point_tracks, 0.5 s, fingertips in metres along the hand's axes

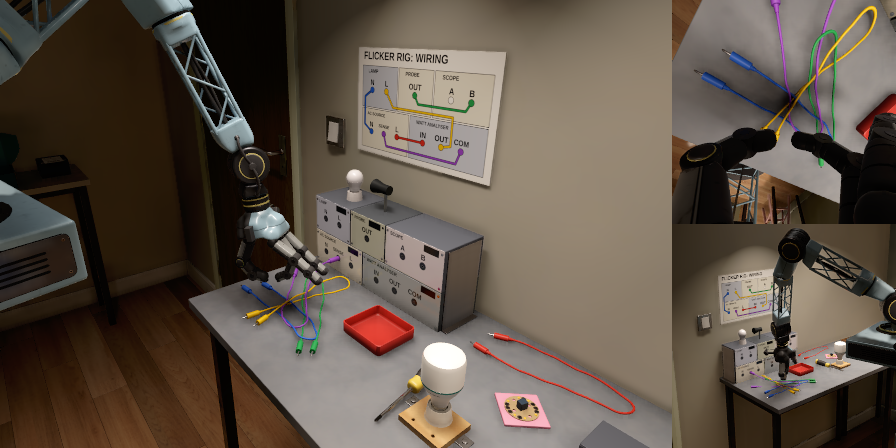R -149 130 1091, 15 94 30, 95 -5 -31, 17, tips 0 -21 158, 30 119 162, 0 19 160, -30 125 157. Base. Camera 620, -1 -92 -38
0: (261.4, 230.7, 1.055)
1: (264.3, 278.6, 1.097)
2: (278.6, 278.4, 1.085)
3 thumb: (0.000, -0.021, 0.158)
4 index: (0.030, 0.119, 0.162)
5 middle: (0.000, 0.019, 0.160)
6 ring: (-0.030, 0.125, 0.157)
base: (0.000, 0.000, 0.000)

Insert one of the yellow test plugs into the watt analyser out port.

0: (258.6, 233.4, 1.047)
1: (261.9, 281.4, 1.090)
2: (272.8, 283.8, 1.066)
4 index: (0.030, 0.124, 0.156)
